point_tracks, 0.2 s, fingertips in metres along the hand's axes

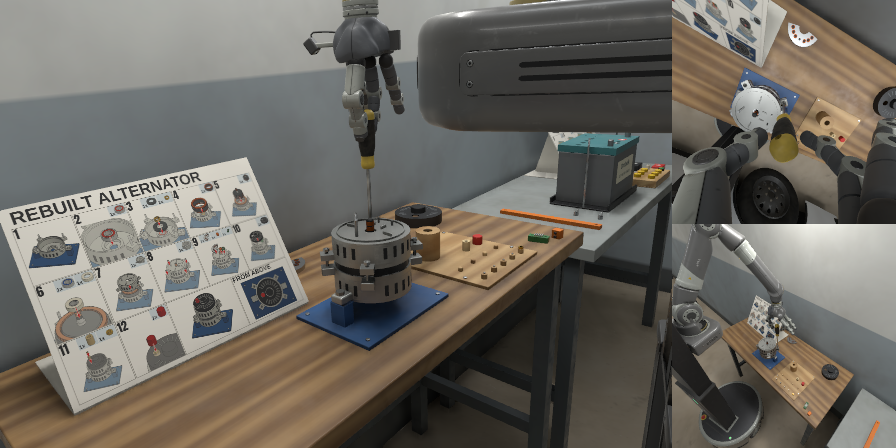R 53 -176 900, 7 95 32, 34 -32 88, 43, tips 0 -34 176, 30 121 161, 0 32 178, -30 125 157. Base. Camera 433, -7 -95 -31
0: (361.6, 51.6, 0.862)
1: (359.7, 125.9, 0.873)
2: (370.2, 120.6, 0.928)
3 thumb: (0.000, -0.034, 0.176)
4 index: (0.030, 0.121, 0.161)
5 middle: (0.000, 0.032, 0.178)
6 ring: (-0.030, 0.125, 0.157)
base: (0.000, 0.000, 0.000)

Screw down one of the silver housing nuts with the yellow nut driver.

0: (361.7, 51.1, 0.863)
1: (367.9, 124.8, 0.870)
2: (362.4, 120.6, 0.930)
4 index: (0.030, 0.124, 0.157)
5 middle: (0.000, 0.032, 0.179)
6 ring: (-0.030, 0.124, 0.157)
